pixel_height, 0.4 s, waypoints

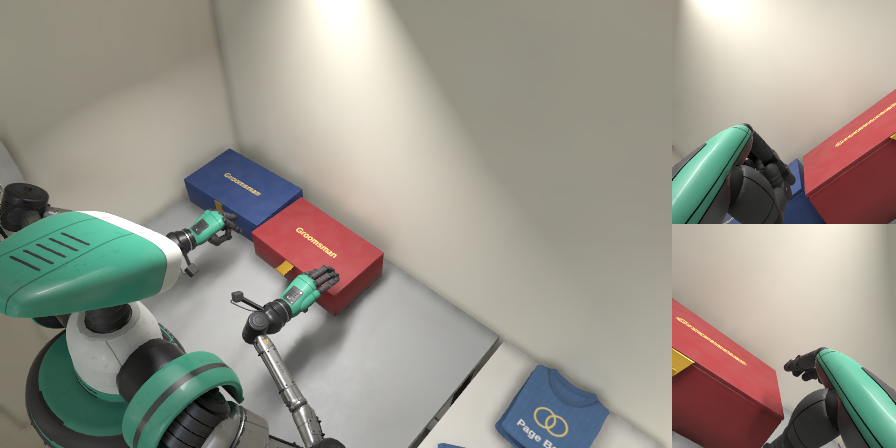R -62 1078 790, 43 76 48, 52 -65 56, 96, tips 15 -12 123, 21 104 125, 4 106 125, -12 107 122, -28 104 102. L -284 1059 980, 54 69 47, -53 72 -45, 0, tips 21 -44 80, 18 -47 124, 6 -43 74, -10 -40 66, -22 -39 60. Base. Camera 1205, -1 73 69, 100 1 0

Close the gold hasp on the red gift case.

R329299132492500507500t500500500i500501499m500500500r500500500l501500500 L254240145501504499500t500500500i500500500m500500500r500500500l500500500 B500500500
